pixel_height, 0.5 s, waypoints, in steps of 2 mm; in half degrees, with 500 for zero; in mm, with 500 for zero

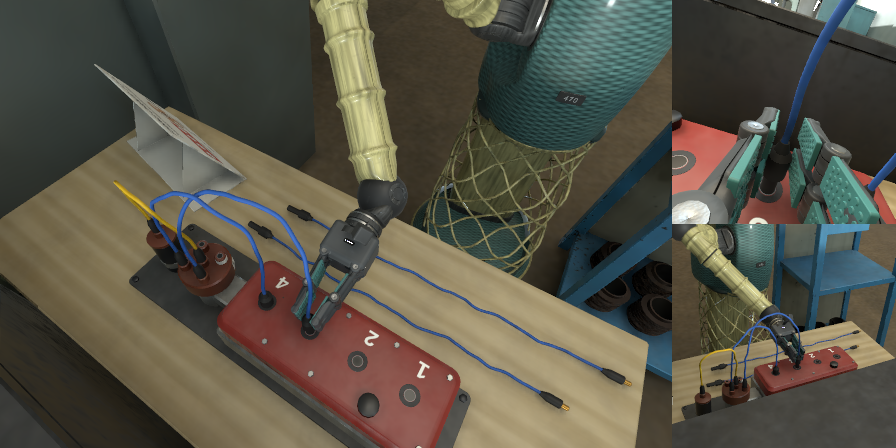R -31 523 213, -51 18 -84, -86 0 51, 21. Camera 1566, 1 81 59, 100 -1 0

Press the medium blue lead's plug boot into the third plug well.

R311314515500500500488
